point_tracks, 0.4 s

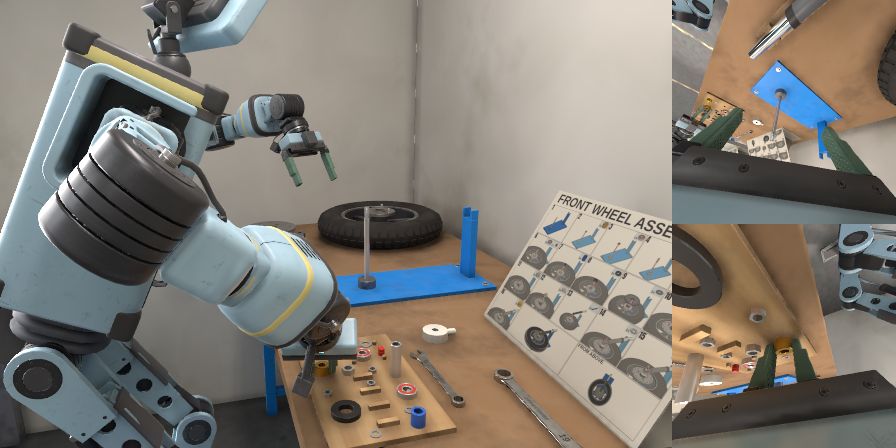R -23 232 801, 2 62 79, -100 2 1, 23. L -52 -119 1255, 37 92 -15, 72 -18 67, 110. Base. Camera 449, -2 -97 -25
0: (317.6, 331.5, 0.707)
1: (333.9, 363.4, 0.801)
2: (307.8, 363.8, 0.802)
10: (298.0, 135.8, 1.272)
11: (332.9, 174.2, 1.298)
12: (295.4, 180.1, 1.211)
base: (0.000, 0.000, 0.000)

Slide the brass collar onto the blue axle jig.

0: (326.2, 295.5, 0.742)
1: (339.9, 330.0, 0.836)
2: (316.9, 330.4, 0.837)
10: (298.1, 135.7, 1.273)
11: (333.0, 174.2, 1.298)
12: (295.5, 180.1, 1.211)
